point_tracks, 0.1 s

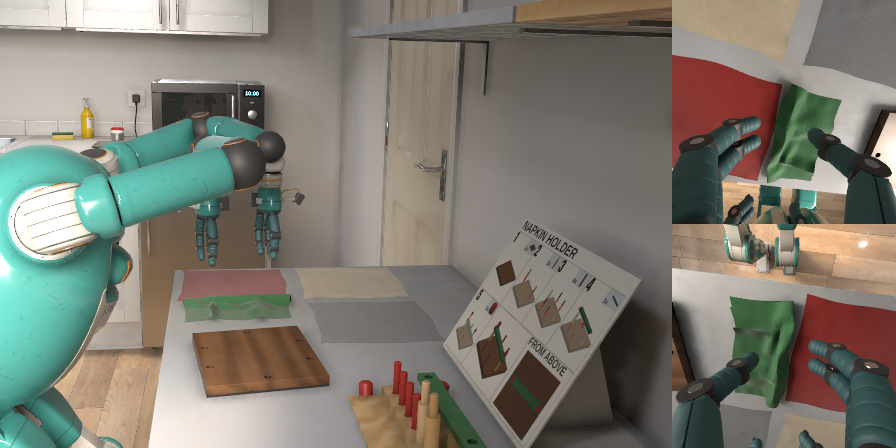R -282 72 1687, 0 99 16, -33 -15 93, 54, tips 0 -36 145, 12 35 147, -12 35 147. L -151 60 1720, -1 99 16, 34 15 -93, 51, tips 0 35 145, 12 -34 146, -12 -34 146. Base. Camera 559, 3 -98 -22
0: (207.0, 201.8, 1.668)
1: (211.2, 258.5, 1.653)
2: (205.4, 252.2, 1.722)
3: (0.000, -0.036, 0.145)
4: (0.012, 0.035, 0.147)
5: (-0.012, 0.035, 0.147)
10: (268.2, 197.0, 1.701)
11: (272.4, 252.4, 1.687)
12: (264.3, 246.6, 1.753)
13: (0.000, 0.035, 0.145)
14: (0.012, -0.034, 0.146)
15: (-0.012, -0.034, 0.146)
base: (0.000, 0.000, 0.000)

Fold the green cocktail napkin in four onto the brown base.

0: (210.1, 203.6, 1.663)
1: (217.2, 260.3, 1.651)
2: (206.0, 253.9, 1.716)
3: (0.000, -0.037, 0.146)
4: (0.012, 0.036, 0.147)
5: (-0.012, 0.036, 0.147)
10: (270.9, 195.0, 1.708)
11: (277.7, 250.1, 1.696)
12: (264.8, 244.5, 1.759)
